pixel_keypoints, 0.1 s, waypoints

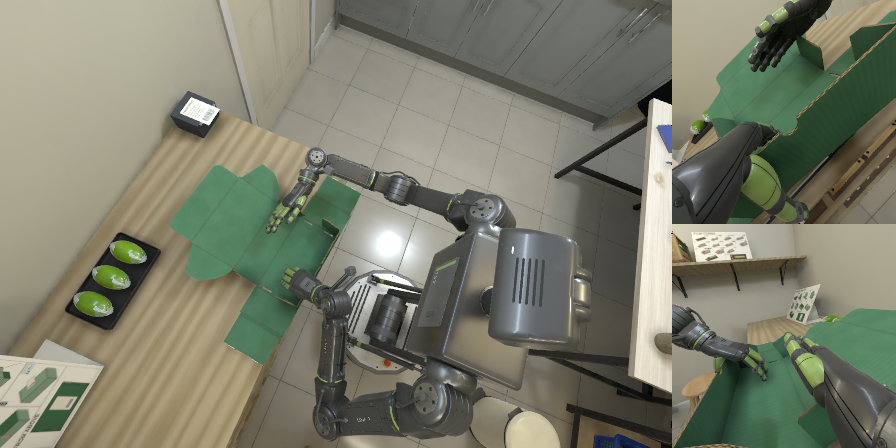R -111 8 1000, 15 92 35, -82 32 -48, 30, tips 56 104 74, 27 143 97, 4 153 102, -18 144 98, -40 123 85. L -102 189 1010, -15 27 95, 79 61 -5, 96, tips 16 8 123, 21 -106 124, 4 -106 125, -13 -107 121, -28 -104 102. Base. Camera 1885, 9 -32 -94

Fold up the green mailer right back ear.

R463454512476504504465510510t501500501i500500499m501501499r500500500l500500500 L468579515481602510456573516t500500500i500499500m501507503r500500500l501499499 B500500500
